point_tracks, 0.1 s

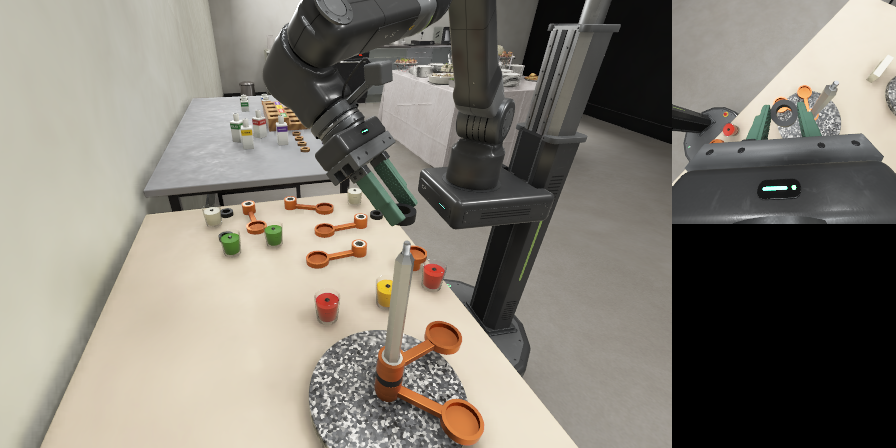R 85 -22 449, 60 80 6, -51 44 -74, 37. Camera 502, 0 -86 -51
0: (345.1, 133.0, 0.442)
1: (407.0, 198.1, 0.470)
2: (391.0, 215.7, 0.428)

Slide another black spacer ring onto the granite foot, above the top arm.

0: (342.2, 124.8, 0.393)
1: (410.3, 200.3, 0.415)
2: (395.8, 215.7, 0.382)
